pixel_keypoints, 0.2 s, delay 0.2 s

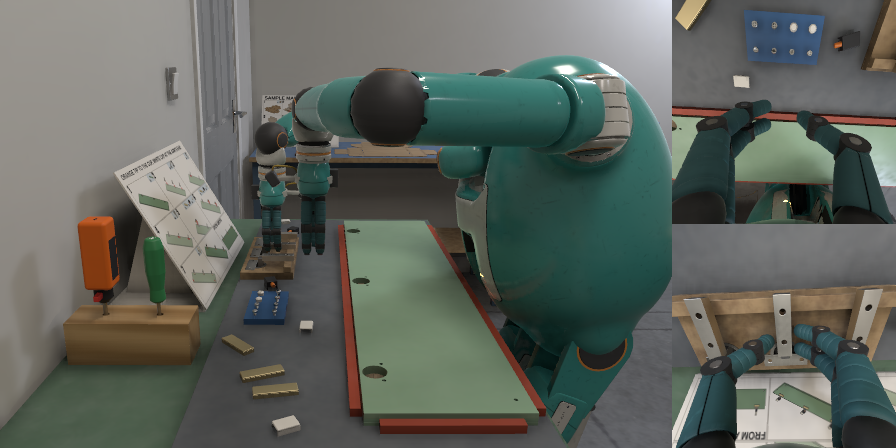R -141 42 1318, -1 96 27, 2 27 -96, 21, tips 0 -19 145, 12 19 146, -12 19 146. L -40 33 1036, -1 96 27, -2 -27 96, 28, tips 0 23 145, 12 -22 146, -12 -22 146. Base. Camera 461, 1 -96 -27

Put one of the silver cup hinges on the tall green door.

R436449500438523496436529504t500503500i500496500m500493500 L477427500477519502477532498t500500500i500499500m500500500
